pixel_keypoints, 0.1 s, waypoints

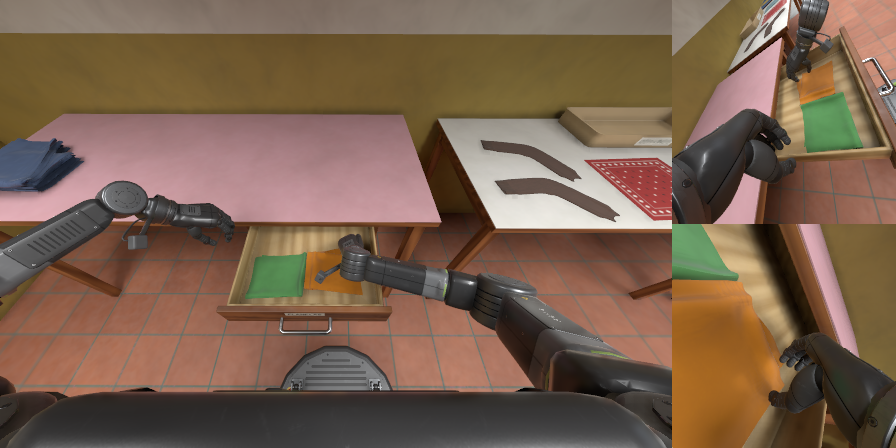R 58 110 771, 31 45 84, -34 -77 54, 48, tips 15 15 125, 21 78 126, 4 78 125, -12 79 122, -27 81 110. L -321 43 620, 3 59 81, -92 34 -21, 21, tips 15 -29 124, 21 -65 125, 4 -65 125, -13 -65 121, -28 -67 109. Base. Head 0 52. Camera 1413, 0 -61 -80

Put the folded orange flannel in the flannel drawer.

R507529509520559512513538505t500500500i500500500m500500500r500500500l500500499 L361481498t500500500i500500500m500500500r500500500l500499501 B500500500 E500500
